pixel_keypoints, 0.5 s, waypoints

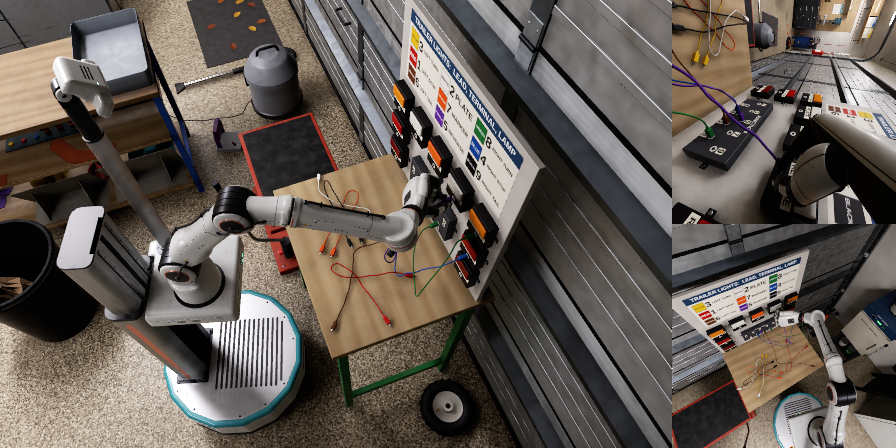R 323 -71 1454, 84 0 54, -33 -78 52, 0, tips 22 52 176, 24 80 178, 9 64 89, -14 61 79, -31 60 72. Base. Camera 1564, -5 -53 -85

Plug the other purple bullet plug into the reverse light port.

R579460502t502520493i503479492m500500500r500500500l501500500 B500500500
